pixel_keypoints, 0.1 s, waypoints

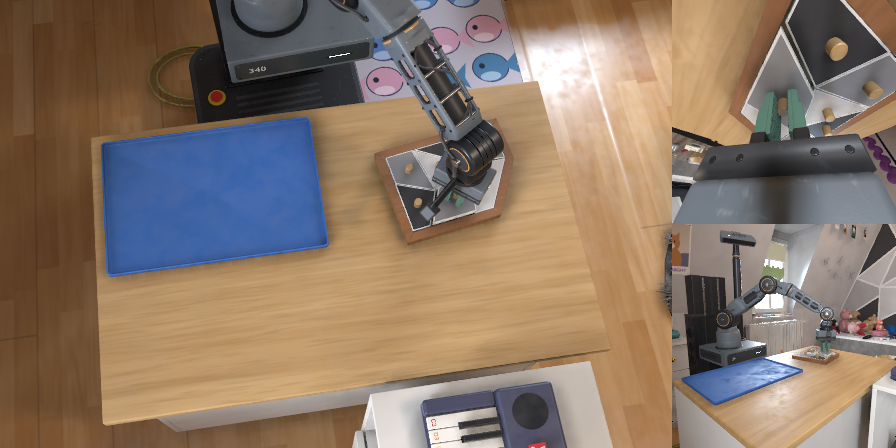R 224 -58 1494, -1 36 93, -86 -48 17, 13. Camera 1420, 1 -37 -93

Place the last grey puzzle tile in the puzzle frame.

R630411501624456502614449500
